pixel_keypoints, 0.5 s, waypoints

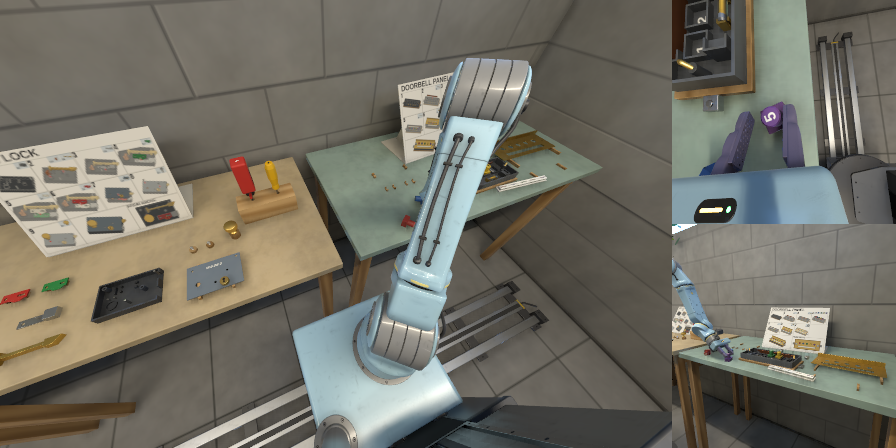R 417 -59 775, 67 13 73, 46 70 -54, 35. Base. Camera 614, 0 -61 -79

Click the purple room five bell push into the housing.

R607463507613466505625481505 B500500500
